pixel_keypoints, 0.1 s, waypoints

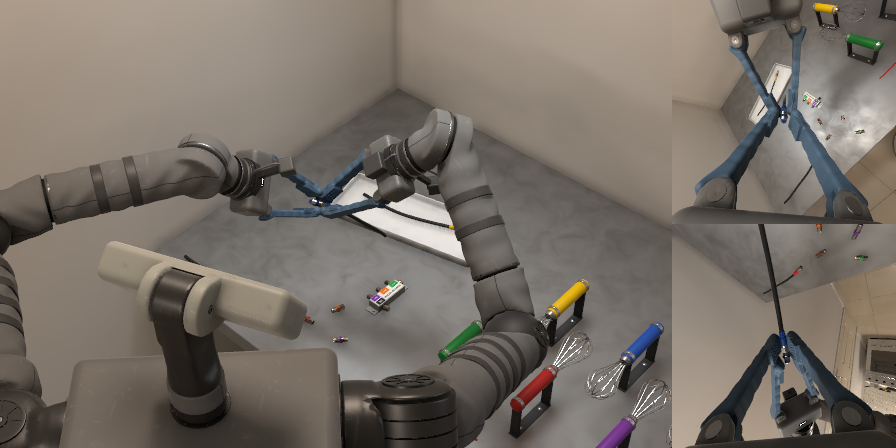R -13 -33 1879, -74 40 54, 19 89 -41, 10. L -42 -38 1855, 65 19 74, -10 98 -17, 17. Camera 1515, -4 -73 -68

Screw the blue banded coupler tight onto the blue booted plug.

R545424500491461499493477501 L424440500473473501474455499
